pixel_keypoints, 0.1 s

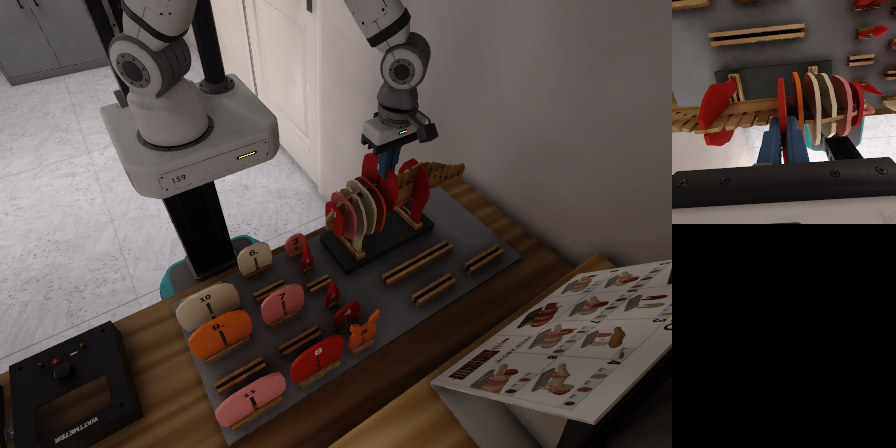R 102 -108 759, -3 66 75, -84 38 -38, 5. Base. Camera 1495, 3 -67 -74

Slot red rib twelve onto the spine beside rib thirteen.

R556357523551428518544433522 B500500500
